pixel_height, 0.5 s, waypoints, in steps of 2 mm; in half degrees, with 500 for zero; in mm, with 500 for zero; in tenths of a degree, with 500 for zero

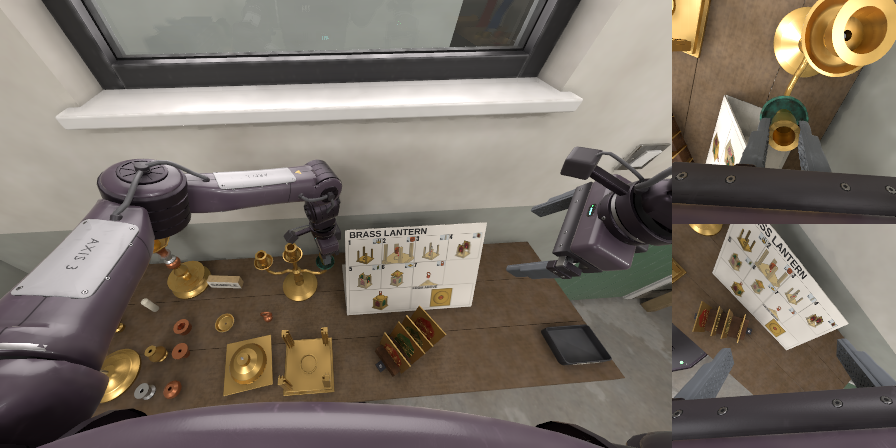R 313 313 231, -10 90 42, 55 -30 78, 110. L -34 611 390, 0 100 0, -36 0 93, 28. Base. Camera 1606, 0 77 64, 100 0 0

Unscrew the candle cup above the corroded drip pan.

R530238646500500500500 L324254498501385500472 B500500500
